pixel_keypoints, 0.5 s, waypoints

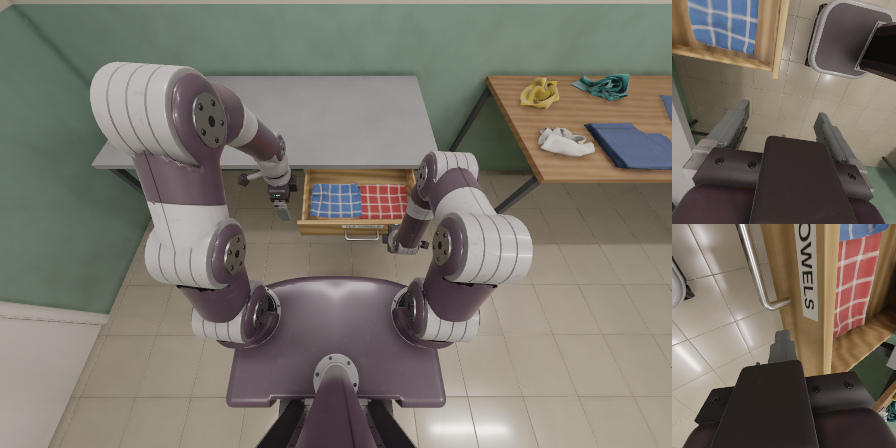R 211 47 872, 4 -4 100, 0 -100 -4, 0. L -150 -66 694, 0 46 89, -1 89 -46, 94. Base. Head 0 62. Camera 1527, 0 -47 -88

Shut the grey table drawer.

R559517513552514512552507510 L442430500449491500453445500 B500500500
